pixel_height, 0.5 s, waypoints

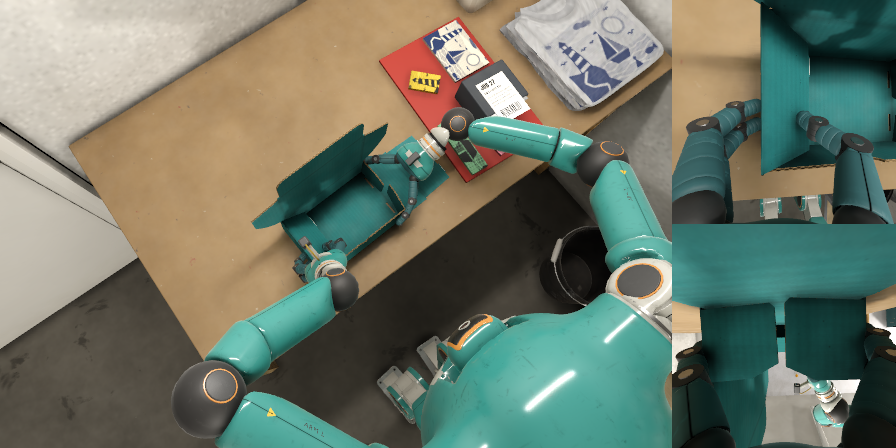R 98 1070 349, -72 44 -54, 60 0 -80, 126, tips 0 -86 138, 12 82 141, -12 84 138. L -37 1051 206, -18 87 45, 81 -13 58, 36, tips 0 22 144, 12 -31 146, -12 -31 146. Base. Camera 1112, 0 97 25, 100 0 0

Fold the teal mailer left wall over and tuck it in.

R375194040500500500500t500519508i500482507m500490505 L316254041504493518477t500495499i500510498m500513498 B500500500
